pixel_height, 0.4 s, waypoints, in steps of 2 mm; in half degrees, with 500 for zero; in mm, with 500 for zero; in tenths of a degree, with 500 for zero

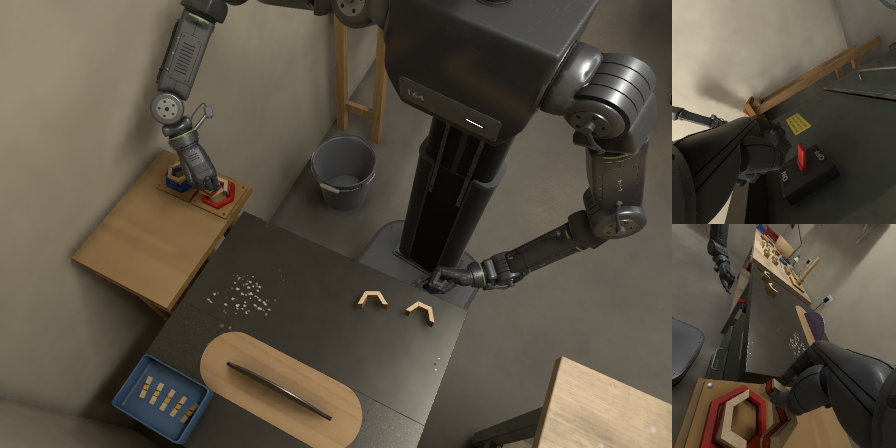R -305 892 604, 3 100 -5, 51 -6 -86, 0, tips 12 30 104, 14 46 105, 6 37 53, -9 35 47, -18 35 43. L 206 1098 400, -67 26 -70, 72 0 -69, 0, tips 28 -65 79, 24 -92 102, 4 -33 53, -8 -31 49, -19 -31 46. Base. Camera 1878, -2 87 49, 100 2 0

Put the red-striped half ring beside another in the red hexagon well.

R214185490500497499500t501512496i502487495m500500500r501499501l501499501 L427298390500500499500t500499500i500500500m500500501r500499500l501501500 B500500500
